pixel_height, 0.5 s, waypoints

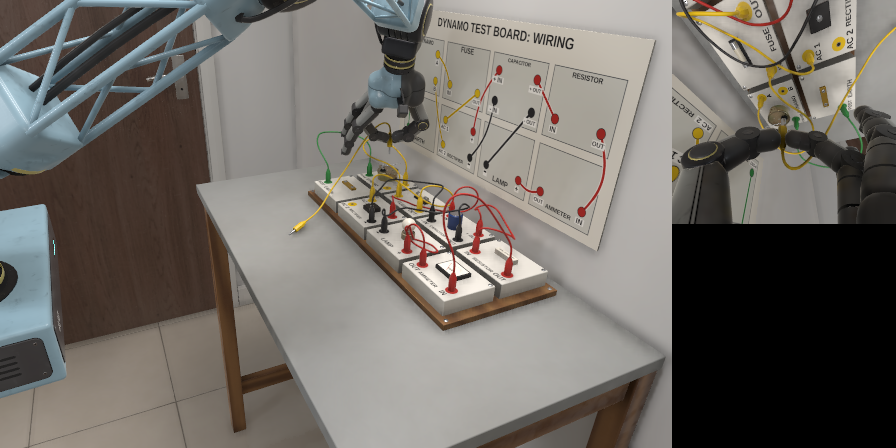R 118 341 1072, -2 94 35, -100 -2 0, 4, tips 0 -16 158, 30 95 176, 0 11 161, -30 95 176. Camera 503, 0 46 89, 100 0 0

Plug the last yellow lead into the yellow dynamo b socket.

R389141157500502499496t500509494i500499501m500483490r500499500
